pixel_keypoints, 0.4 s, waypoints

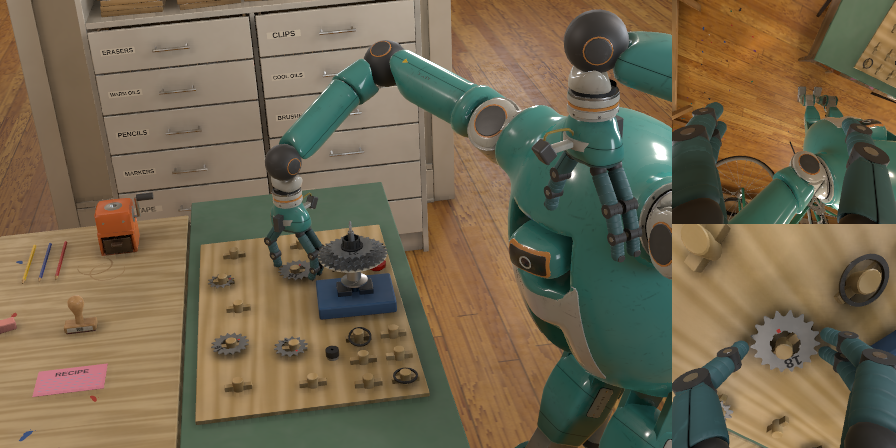R -82 86 2110, 9 88 46, 82 20 -54, 79, tips 0 -49 146, 12 48 147, -12 47 147. L 314 -2 1277, 7 88 47, -42 -40 81, 126, tips 0 75 145, 12 -74 147, -12 -74 147. Base. Camera 1092, -7 -88 -47

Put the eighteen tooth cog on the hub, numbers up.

R453487501442557500478571502t500503500i500497500m500497500 L752364500714463500786532500 B500500500
